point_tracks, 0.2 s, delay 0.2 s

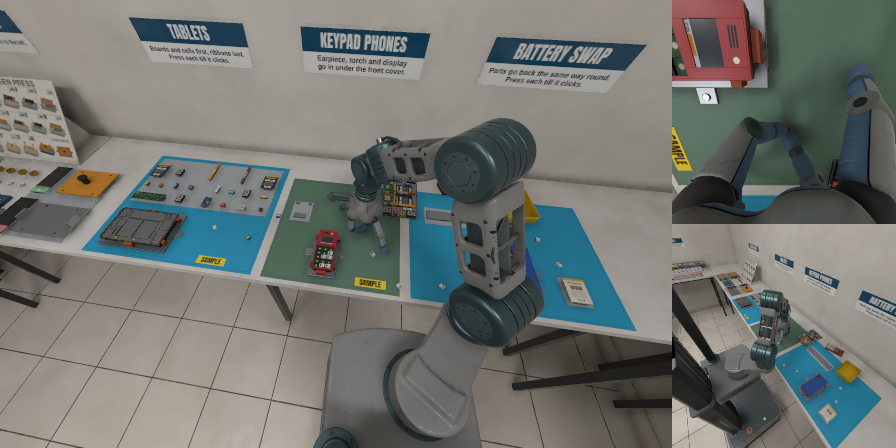R 82 14 820, 0 59 81, 80 -48 35, 0, tips 0 -7 157, 107 0 151, 0 7 157, -107 0 151. Base. Camera 693, 0 -59 -81
0: (363.6, 203.3, 0.723)
1: (358.0, 228.9, 0.817)
2: (362.7, 225.9, 0.824)
3: (0.000, -0.007, 0.157)
4: (0.107, 0.000, 0.151)
5: (0.000, 0.007, 0.157)
6: (-0.107, 0.000, 0.151)
base: (0.000, 0.000, 0.000)

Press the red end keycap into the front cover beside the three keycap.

0: (363.8, 195.2, 0.691)
1: (358.1, 223.0, 0.784)
2: (362.6, 219.5, 0.792)
3: (0.000, 0.011, 0.145)
4: (0.098, 0.000, 0.156)
5: (0.000, -0.022, 0.137)
6: (-0.098, 0.000, 0.156)
